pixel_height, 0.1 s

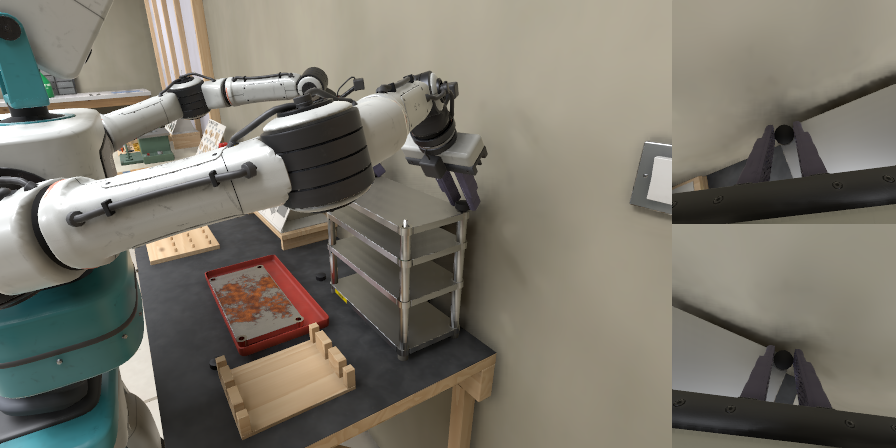R 232 264 727, 44 79 43, 70 0 -71, 29. L 90 265 991, 56 82 14, 23 0 -97, 29. Base. Camera 582, -2 38 92, 100 5 0

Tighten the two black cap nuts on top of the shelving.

R463199318500500500471 L376168317500501500471 B500500500
